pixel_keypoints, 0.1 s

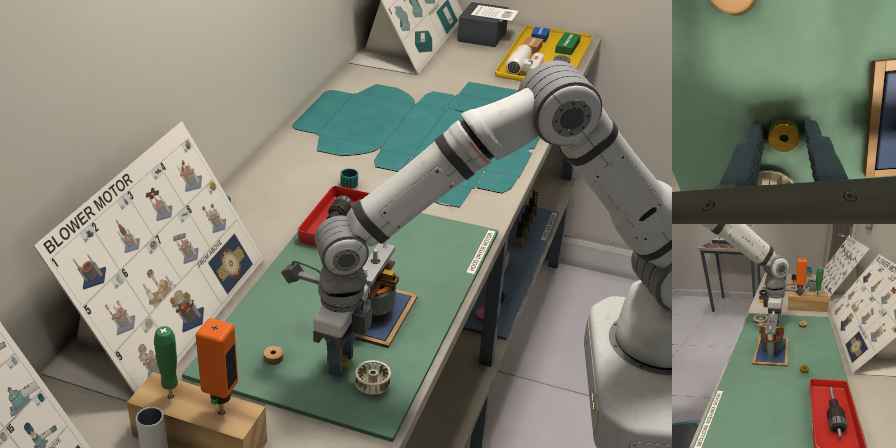R 8 217 1555, 0 83 56, 39 -51 76, 36. Camera 1067, 0 -83 -55

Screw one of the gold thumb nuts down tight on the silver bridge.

R504615501497718501511687501
